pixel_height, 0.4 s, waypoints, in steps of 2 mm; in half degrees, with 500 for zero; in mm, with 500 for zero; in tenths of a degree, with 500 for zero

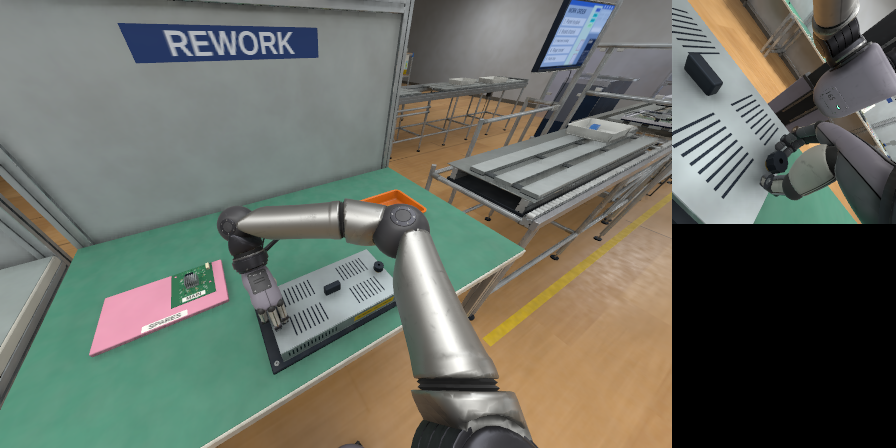R -125 442 246, -1 100 -1, 51 0 -86, 33, tips 13 16 104, 20 62 105, 5 62 105, -8 34 55. Base. Camera 1306, 0 63 77, 100 0 0

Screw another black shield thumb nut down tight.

R276312432501470499498t500502500i500499500m500499500r500500500 B500500500
